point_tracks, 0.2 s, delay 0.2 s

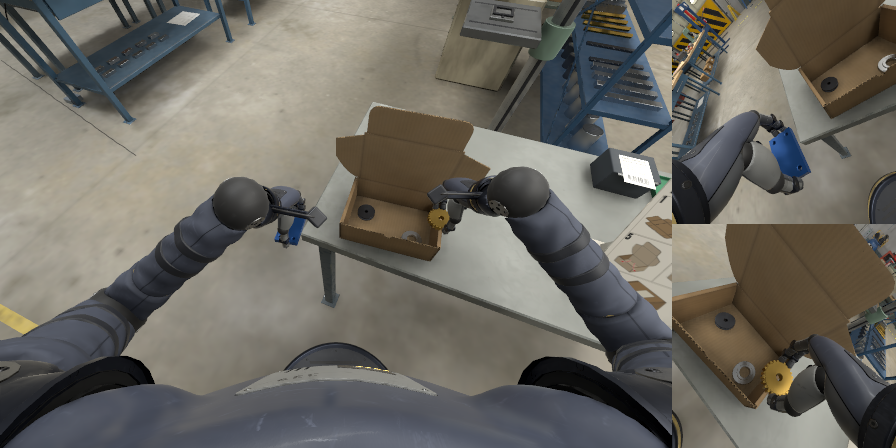R 242 -17 592, 0 58 81, 0 -81 58, 49, tips 16 13 124, 24 78 126, 6 76 125, -10 43 56, -22 42 51. L -97 4 580, -2 58 81, -21 79 -57, 75, tips 15 -3 125, 23 -93 126, 6 -93 125, -10 -42 56, -22 -42 51. Base. Head 0 59. Camera 1440, 0 -52 -85
0: (463.3, 177.3, 0.494)
1: (445.8, 228.1, 0.572)
2: (438.6, 203.8, 0.612)
3: (0.016, 0.013, 0.124)
4: (0.024, 0.078, 0.126)
5: (0.006, 0.076, 0.125)
6: (-0.010, 0.043, 0.056)
7: (-0.022, 0.042, 0.051)
10: (283.3, 187.6, 0.482)
11: (284.2, 242.9, 0.553)
12: (297.4, 208.6, 0.607)
13: (0.015, -0.003, 0.125)
14: (0.023, -0.093, 0.126)
15: (0.006, -0.093, 0.125)
16: (-0.010, -0.042, 0.056)
17: (-0.022, -0.042, 0.051)
base: (0.000, 0.000, 0.000)
head: (0.001, 1.023)

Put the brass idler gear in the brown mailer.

0: (463.4, 177.2, 0.493)
1: (445.0, 225.3, 0.575)
2: (439.4, 206.2, 0.607)
3: (0.016, 0.031, 0.122)
4: (0.023, 0.068, 0.124)
5: (0.006, 0.067, 0.123)
10: (283.1, 187.6, 0.482)
11: (285.2, 240.0, 0.557)
12: (296.3, 211.0, 0.602)
13: (0.015, -0.020, 0.124)
14: (0.023, -0.085, 0.126)
15: (0.006, -0.084, 0.125)
16: (-0.010, -0.042, 0.057)
17: (-0.021, -0.041, 0.052)
base: (0.001, 0.000, -0.202)
head: (0.000, 1.023)
